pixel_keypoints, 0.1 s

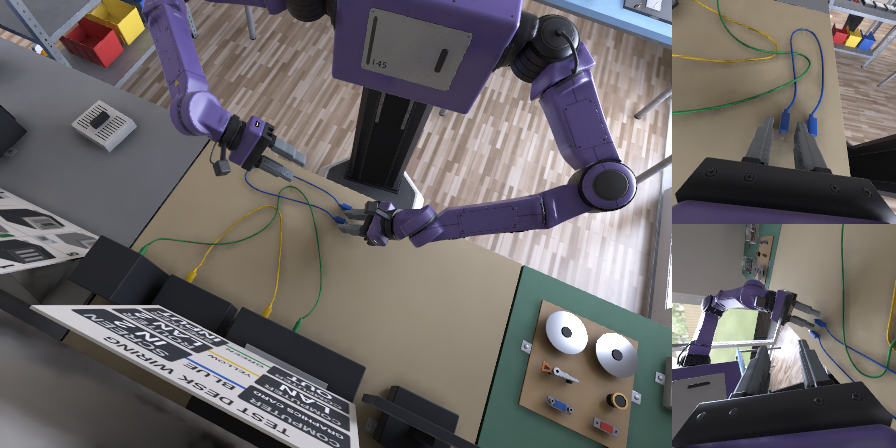R -89 -119 779, 82 41 41, -58 54 62, 40. L 28 -6 924, -74 -5 67, 40 -83 38, 31. Base. Camera 869, 6 -39 -92

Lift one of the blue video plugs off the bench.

L550500503514484502506509502 B500500500
